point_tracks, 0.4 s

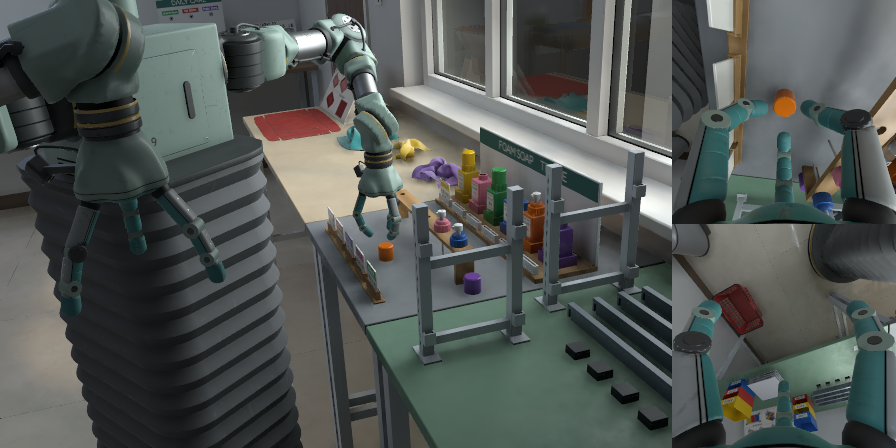R -204 49 700, 9 92 37, 65 -34 68, 142, tips 0 -82 147, 71 41 147, -71 41 147. L 105 13 1458, 9 92 37, 54 -36 76, 43, tips 0 30 147, 26 -15 146, -25 -15 146. Base. Camera 620, -9 -92 -37
0: (117.4, 160.6, 0.656)
1: (71.0, 301.7, 0.645)
2: (201.9, 242.0, 0.755)
3: (0.000, -0.082, 0.147)
4: (0.071, 0.041, 0.147)
5: (-0.071, 0.041, 0.147)
10: (378.8, 177.0, 1.413)
11: (389.4, 223.6, 1.482)
12: (375.5, 234.2, 1.434)
13: (0.000, 0.030, 0.147)
14: (0.026, -0.015, 0.146)
15: (-0.025, -0.015, 0.146)
base: (0.000, 0.000, 0.000)

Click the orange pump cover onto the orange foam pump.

0: (117.3, 160.7, 0.655)
1: (71.0, 301.8, 0.645)
2: (201.9, 242.0, 0.755)
10: (380.2, 183.4, 1.419)
11: (390.7, 229.5, 1.488)
12: (376.8, 240.4, 1.439)
14: (0.026, -0.014, 0.146)
